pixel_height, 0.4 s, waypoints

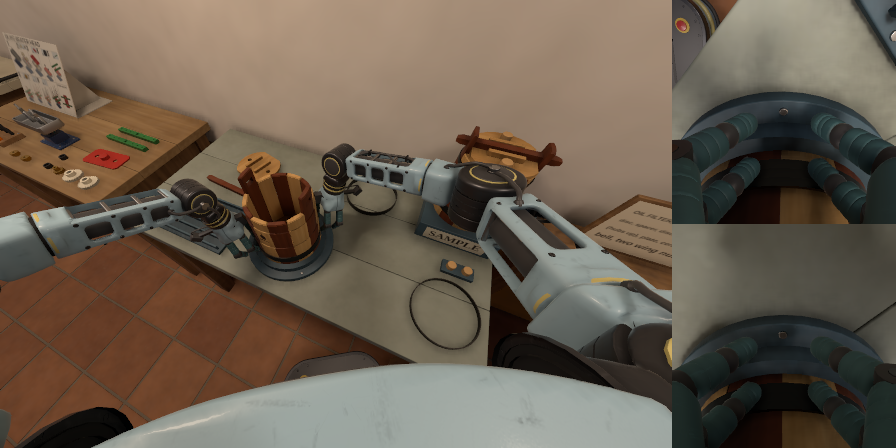R -31 569 411, -19 98 -8, 37 0 -93, 35, tips 19 -26 131, 19 26 131, -19 26 132, -19 -25 131. L -253 570 327, 19 98 7, -36 1 93, 36, tips 19 26 131, 19 -26 131, -19 -26 131, -19 26 131. Base. Head -9 55. Camera 632, 0 82 57, 100 0 0

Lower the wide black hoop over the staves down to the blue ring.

R328218061500500500501t500500500i500500500m500500499r500499501 L245243061500500500499i500500500m500500499r500499500 B500500500
